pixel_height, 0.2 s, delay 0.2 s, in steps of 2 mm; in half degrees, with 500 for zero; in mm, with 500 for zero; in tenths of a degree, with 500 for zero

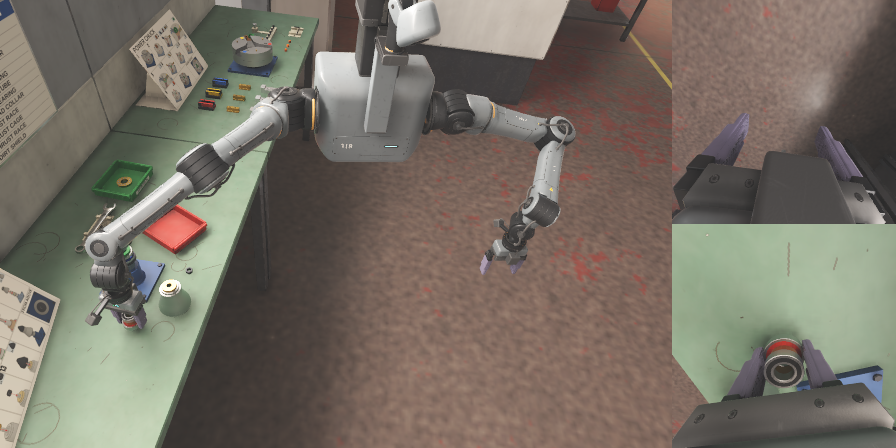R -475 1106 653, 0 100 0, -98 0 21, 50. L 625 1125 909, 0 100 0, -100 0 -9, 94. Base. Camera 2043, 6 72 69, 100 -8 0

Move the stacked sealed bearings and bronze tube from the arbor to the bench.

R133322459500500500490 L497268459 B500500500
